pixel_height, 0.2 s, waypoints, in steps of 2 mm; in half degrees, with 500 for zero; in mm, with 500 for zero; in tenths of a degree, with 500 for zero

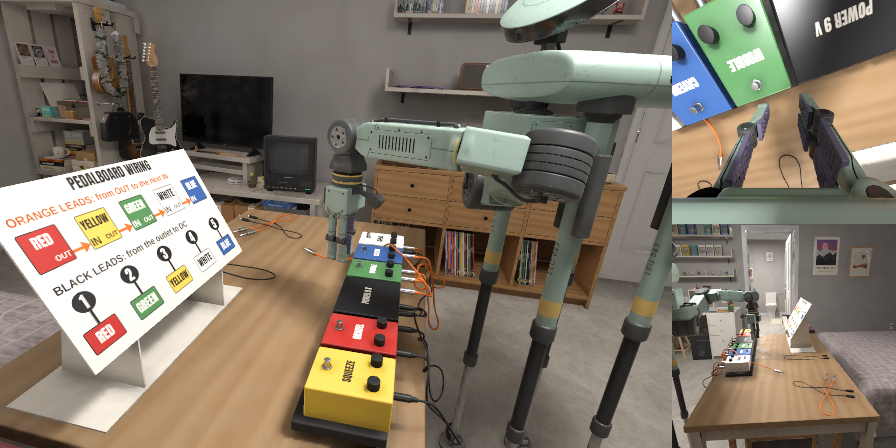R 30 325 761, -1 100 0, -53 0 -85, 36. Base. Camera 1216, 2 33 94, 100 -5 0

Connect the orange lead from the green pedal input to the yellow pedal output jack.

R334239445501507500500 B500500500
